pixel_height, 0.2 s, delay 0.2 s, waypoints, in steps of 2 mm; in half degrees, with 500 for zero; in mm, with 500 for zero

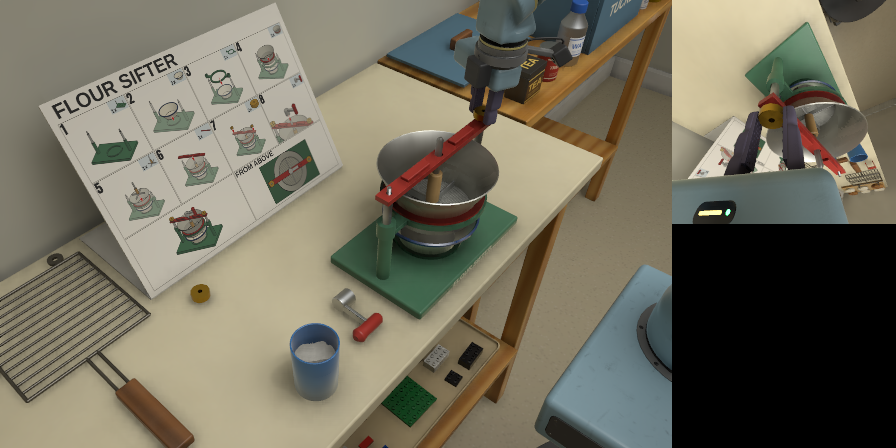R 221 495 766, -1 100 0, 42 0 -91, 25. Camera 1509, 0 68 73, 100 0 0

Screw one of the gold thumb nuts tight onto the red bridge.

R480114506499592499476
